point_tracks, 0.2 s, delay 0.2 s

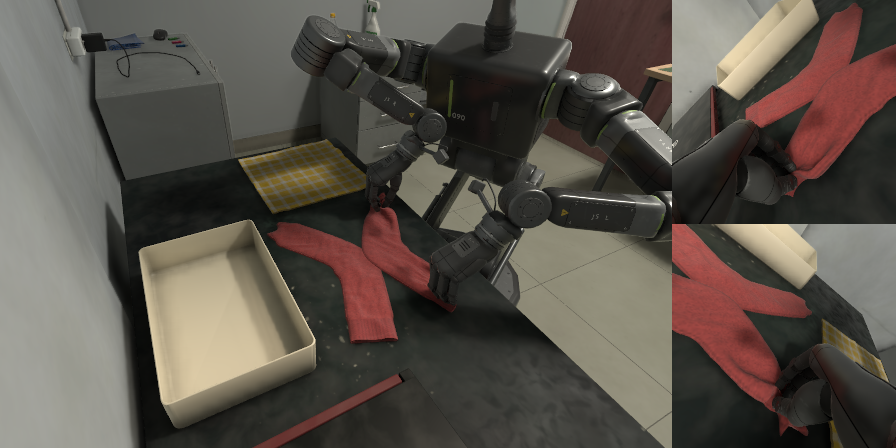R 116 -48 989, -1 78 62, -96 17 -24, 2, tips 14 38 125, 21 61 125, 4 51 125, -12 47 122, -27 50 109. L 210 127 771, -2 78 62, 95 -17 25, 0, tips 15 -35 125, 22 -51 126, 4 -50 126, -13 -48 122, -28 -50 109. Base. Camera 592, 1 -78 -62
0: (385.5, 162.1, 0.914)
1: (385.1, 203.3, 0.991)
2: (376.9, 204.7, 0.986)
3: (0.014, 0.038, 0.125)
4: (0.021, 0.061, 0.125)
5: (0.004, 0.051, 0.125)
6: (-0.012, 0.047, 0.122)
7: (-0.027, 0.050, 0.109)
10: (454.3, 241.3, 0.696)
11: (446.1, 286.3, 0.773)
12: (437.0, 288.4, 0.768)
13: (0.015, -0.035, 0.125)
14: (0.022, -0.051, 0.126)
15: (0.004, -0.050, 0.126)
16: (-0.013, -0.048, 0.122)
17: (-0.028, -0.050, 0.109)
base: (0.000, 0.000, 0.000)

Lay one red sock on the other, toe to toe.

0: (385.7, 161.8, 0.914)
1: (384.9, 202.9, 0.992)
2: (377.6, 204.3, 0.987)
3: (0.022, 0.083, 0.097)
4: (0.020, 0.038, 0.115)
5: (0.005, 0.040, 0.118)
6: (-0.013, 0.051, 0.121)
7: (-0.028, 0.053, 0.109)
10: (455.2, 241.2, 0.696)
11: (447.0, 286.0, 0.774)
12: (438.0, 288.2, 0.769)
13: (0.022, -0.083, 0.097)
14: (0.018, -0.025, 0.112)
15: (0.005, -0.040, 0.118)
16: (-0.012, -0.047, 0.122)
17: (-0.028, -0.049, 0.109)
